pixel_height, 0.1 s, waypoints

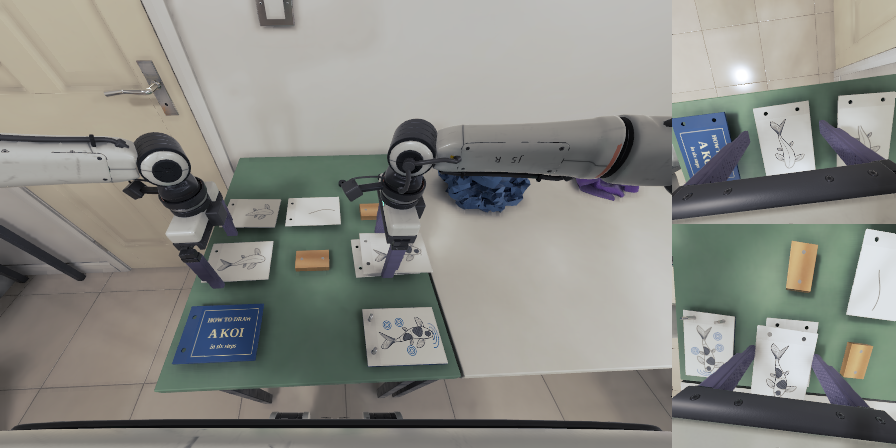R 106 445 299, 0 100 2, -2 -2 100, 104. L -254 465 296, -1 100 0, -6 0 100, 128. Base. Head 0 50. Camera 511, 0 77 64, 100 0 0

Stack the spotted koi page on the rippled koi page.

R399304060499502500489 L224254046500501499500 B500500500 E497499
